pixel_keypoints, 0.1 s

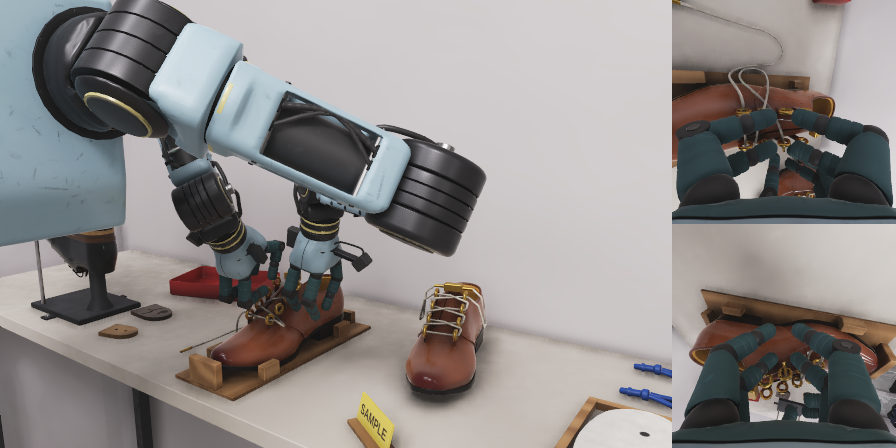R -40 129 934, -10 87 47, -51 36 -78, 15, tips 19 -16 131, 19 16 131, -19 15 131, -19 -15 131. L -122 102 960, 27 60 75, 41 -78 48, 12, tips 19 14 109, 19 -14 109, -19 -14 109, -19 14 109. Base. Camera 396, -2 -98 -18

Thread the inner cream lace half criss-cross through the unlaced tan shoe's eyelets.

R469523496476607500465623506t500501500i500499500m500499500r500500500 L397528500430580499423600501t500500500i500501499m500499500r500500500 B500500500
